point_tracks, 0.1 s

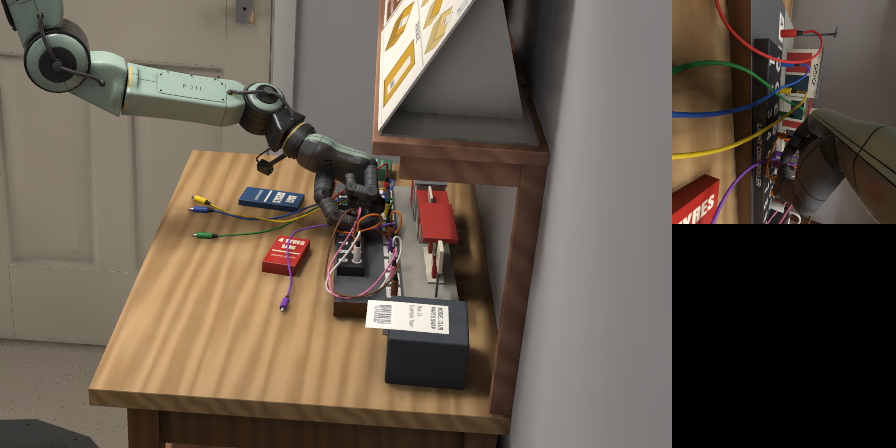R 38 5 1830, 22 87 -44, 95 -9 29, 0, tips 21 42 129, 25 65 132, 8 54 76, -14 51 68. Camera 866, 5 -90 -44
0: (341.9, 163.5, 1.883)
1: (352.6, 226.4, 1.827)
2: (364.2, 225.2, 1.833)
3: (0.021, 0.042, 0.129)
4: (0.025, 0.065, 0.132)
5: (0.008, 0.054, 0.076)
6: (-0.014, 0.051, 0.068)

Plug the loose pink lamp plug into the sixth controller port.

0: (341.8, 164.1, 1.882)
1: (352.6, 227.0, 1.827)
2: (364.2, 225.8, 1.833)
3: (0.023, 0.048, 0.125)
4: (0.026, 0.063, 0.126)
5: (0.008, 0.053, 0.081)
6: (-0.014, 0.050, 0.072)
